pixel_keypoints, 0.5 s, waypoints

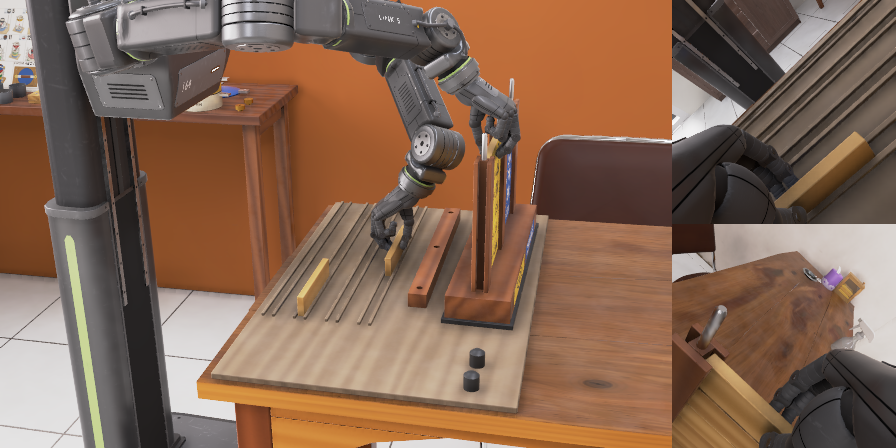R 242 -116 1470, 4 91 41, 98 5 -21, 12, tips 13 26 105, 20 50 105, 6 50 105, -8 36 47, -18 35 43. L 107 35 1684, 15 93 35, 95 -4 -30, 11, tips 13 -28 104, 20 -52 106, 5 -50 105, -9 -34 55, -18 -33 50. Base. Camera 1479, -3 -93 -38

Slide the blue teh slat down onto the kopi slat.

R633238497615354495647351499t500491500i500510500m500511500r500498507l501498507 L549434500563529501553530499t501489497i499507499m500507498r500500499l501500500 B500500500
